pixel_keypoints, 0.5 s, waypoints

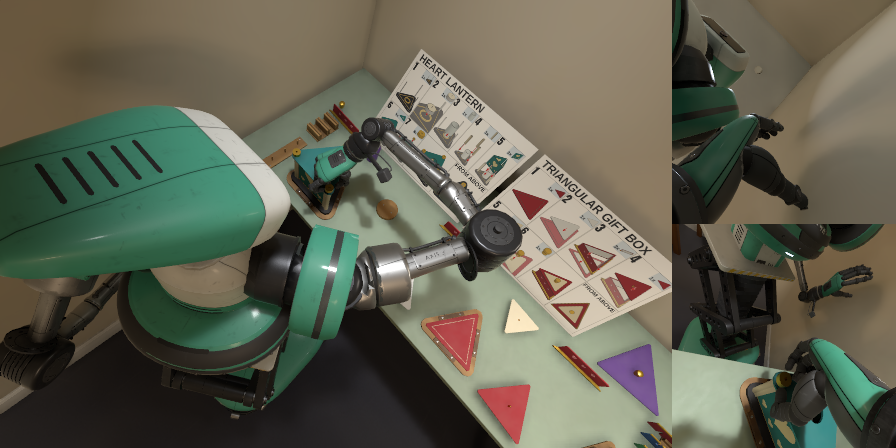R -18 -93 920, -9 39 92, -94 26 -21, 17, tips 17 24 107, 17 69 108, 6 44 74, -10 41 65, -21 39 59. L -485 -137 772, -46 -84 -29, -68 12 73, 96, tips 15 12 123, 21 -106 124, 4 -106 125, -13 -107 122, -28 -104 102. Base. Camera 945, 10 -38 -92

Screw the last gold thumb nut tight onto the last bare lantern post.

R502395389504422411486422412i500501500m500500500r500499501l500500500 L316476500t500500500 B500500500
